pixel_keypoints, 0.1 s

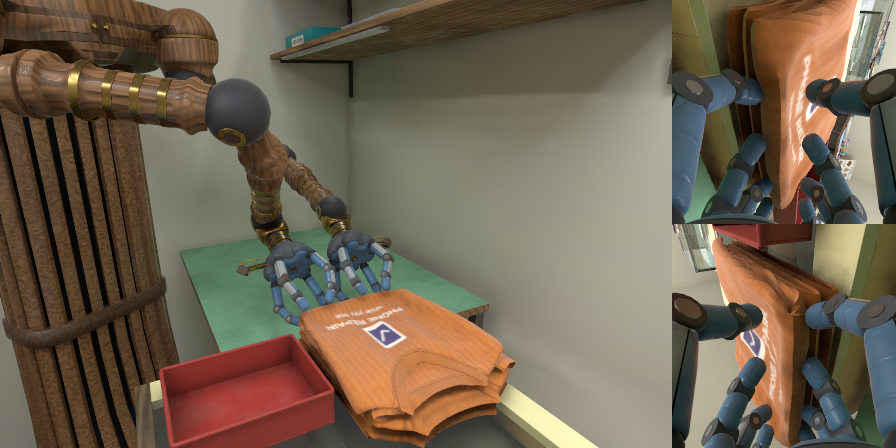R -49 180 914, 45 67 -58, 48 36 80, 60, tips 0 -40 179, 40 0 179, 0 40 179, -40 0 179. L 78 160 975, 32 70 -64, 79 -57 -23, 60, tips 0 40 179, 39 1 179, 0 -40 179, -40 0 179. Base. Camera 1377, -3 -96 -28

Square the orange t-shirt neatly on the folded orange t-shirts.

R456559494469615496486625491t500500500i500500500m500500500r500500500 L516541495547587495521612494t500500500i501499500m500500500r500500500 B500500500
